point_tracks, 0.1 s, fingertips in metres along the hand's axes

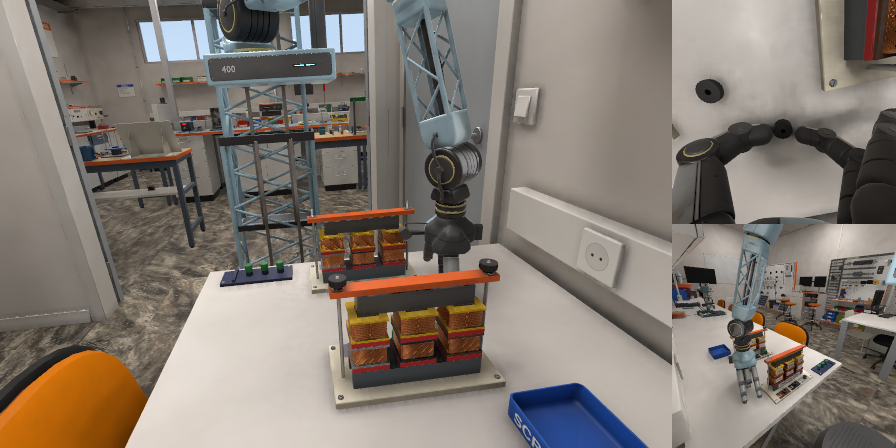R 245 141 788, 7 92 39, 15 -40 91, 27, tips 0 -26 158, 30 122 159, 0 24 160, -30 125 157. Camera 430, -6 -94 -34
0: (447.7, 237.7, 0.742)
1: (446.3, 292.3, 0.767)
2: (443.5, 280.5, 0.810)
3 thumb: (0.000, -0.026, 0.158)
4 index: (0.030, 0.122, 0.159)
5 middle: (0.000, 0.024, 0.160)
6 ring: (-0.030, 0.125, 0.157)

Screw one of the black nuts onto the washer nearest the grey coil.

0: (447.8, 237.7, 0.742)
1: (445.9, 290.5, 0.773)
2: (443.9, 282.1, 0.804)
3 thumb: (0.000, -0.018, 0.158)
4 index: (0.030, 0.125, 0.157)
5 middle: (0.000, 0.018, 0.160)
